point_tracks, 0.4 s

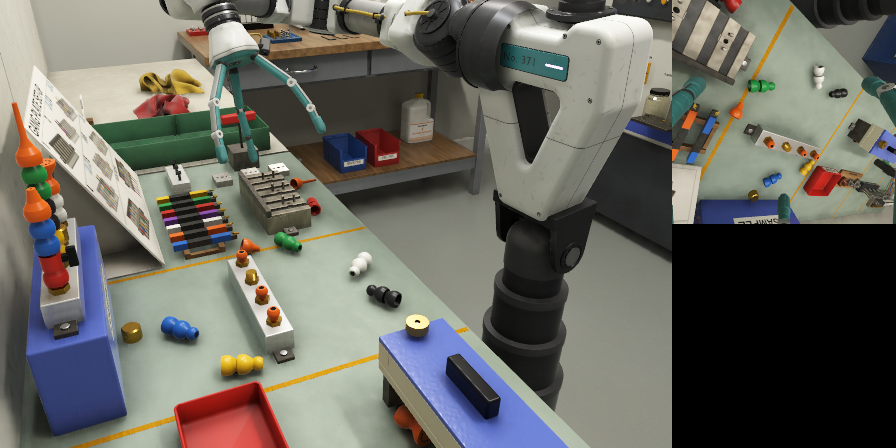R -116 -127 946, 33 94 7, 35 -5 -94, 175, tips 0 -96 200, 83 48 200, -83 48 200. Base. Camera 510, -1 -88 -47
0: (240.4, 76.1, 0.937)
1: (252.3, 155.5, 1.037)
2: (280.1, 134.3, 0.854)
3: (0.000, -0.096, 0.200)
4: (0.083, 0.048, 0.200)
5: (-0.083, 0.048, 0.200)
base: (0.000, 0.000, 0.000)

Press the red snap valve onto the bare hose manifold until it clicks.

0: (250.4, 101.5, 0.869)
1: (255.4, 186.6, 0.963)
2: (312.8, 160.5, 0.799)
